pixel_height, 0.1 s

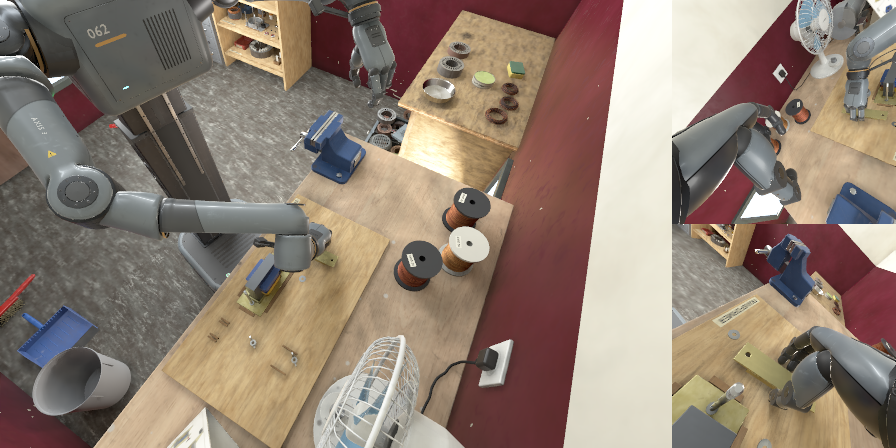R -28 761 369, 0 100 0, 44 0 90, 40, tips 17 19 124, 26 75 125, 6 74 124, -13 40 67. L 89 455 610, 0 100 0, -52 0 85, 35, tips 17 -11 112, 27 -82 114, 6 -44 75, -13 -40 67. Camera 790, 4 86 51, 100 -5 0

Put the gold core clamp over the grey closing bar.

R311249028500500500492t500504500i499495500m500495500r500500500 L365094335500500500501t500499499i500501500m500500500r500500500
